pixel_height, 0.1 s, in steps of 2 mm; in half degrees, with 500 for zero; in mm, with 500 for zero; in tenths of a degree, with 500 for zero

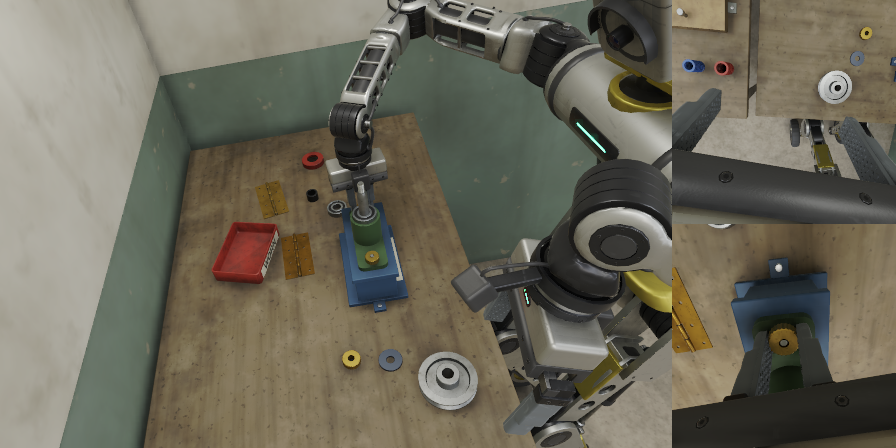R -49 756 783, 1 100 -3, 98 -1 22, 24. L 103 480 258, -27 96 1, 4 0 100, 110. Base. Camera 1648, -10 71 70, 99 14 0

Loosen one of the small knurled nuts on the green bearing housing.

R361205446499446503476 L506362584 B500500500
